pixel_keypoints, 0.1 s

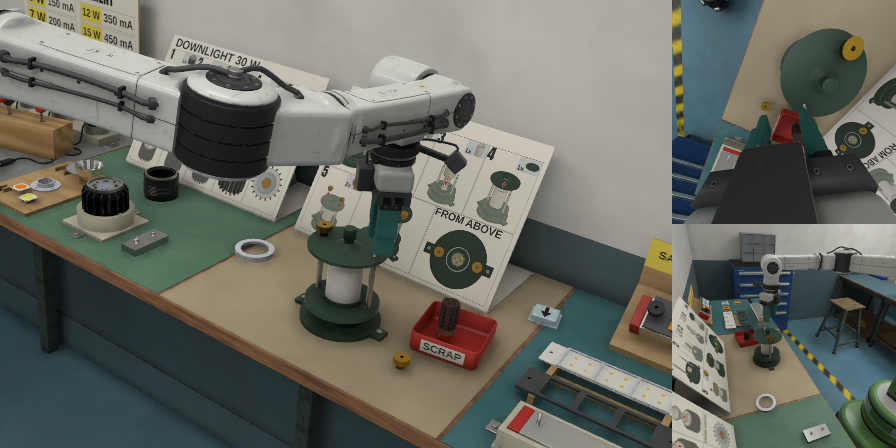R 65 20 1146, -11 89 45, -9 -45 89, 42. Camera 1552, 10 -89 -44

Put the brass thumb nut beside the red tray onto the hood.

R566431492560561493547529491
